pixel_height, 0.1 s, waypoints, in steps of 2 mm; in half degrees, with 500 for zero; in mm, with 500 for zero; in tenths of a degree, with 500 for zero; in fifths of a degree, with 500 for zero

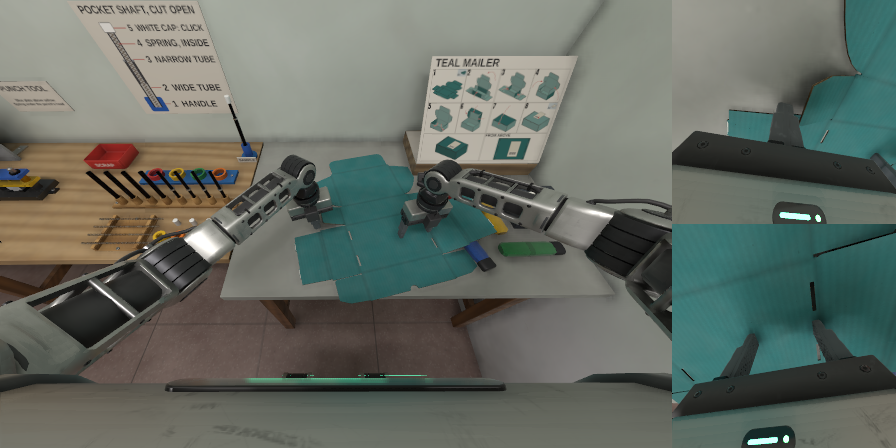R 231 548 361, 0 100 0, 97 0 24, 76. L -57 542 379, 12 99 3, 96 -12 24, 0. Base. Head 0 55. Camera 1325, 0 82 57, 100 0 0

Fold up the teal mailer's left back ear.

R412232382 L316223392500500500501 B500500500 E495496
